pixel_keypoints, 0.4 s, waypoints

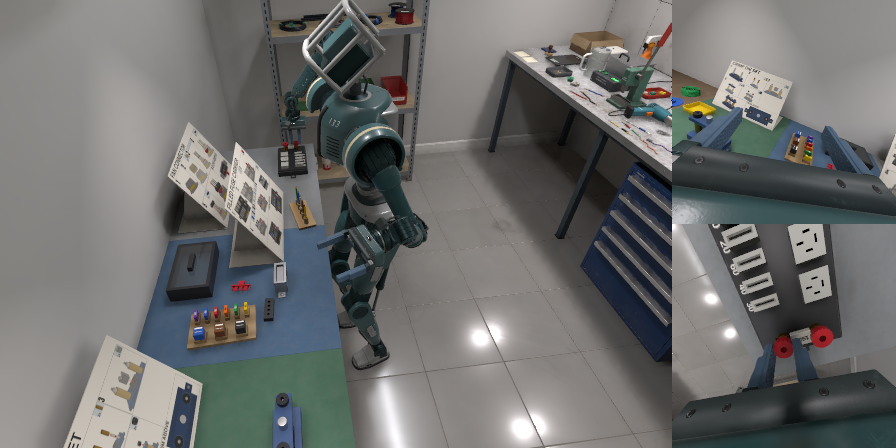R -194 -399 1942, 4 76 65, -100 5 -1, 25. L -12 90 998, -91 35 -24, -42 -62 67, 110. Base. Camera 1029, -4 -76 -65

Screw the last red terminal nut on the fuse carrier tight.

R457341500461377495458374504 L537527500 B500500500
